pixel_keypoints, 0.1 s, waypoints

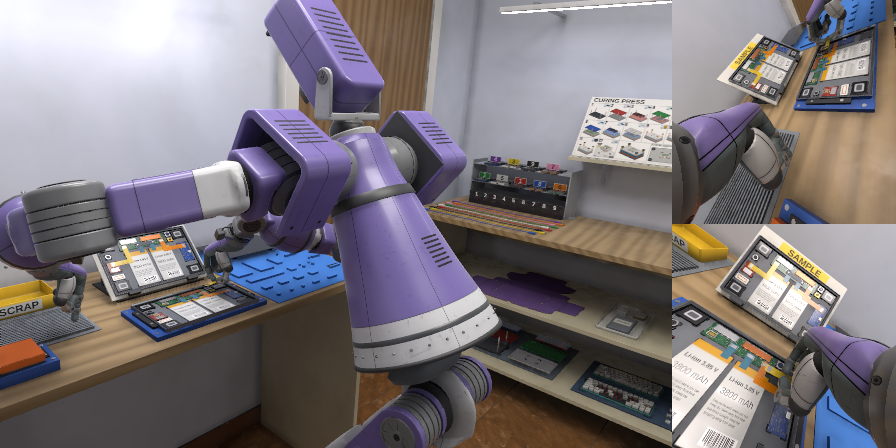R -301 150 1244, -7 97 21, -74 -20 65, 0, tips 18 34 106, 19 56 109, 7 44 68, -10 42 61. L -524 183 985, -5 97 24, 5 24 -97, 0, tips 21 -44 80, 17 -48 125, 7 -43 74, -10 -40 66. Base. Camera 1316, 5 -97 -25

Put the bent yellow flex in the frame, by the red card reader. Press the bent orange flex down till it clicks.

R359529442360605441354599446t500503498i500498499m500500501r500499501 L234550500236638500241632500t501499501i500499500m500500500r500499500 B500500500
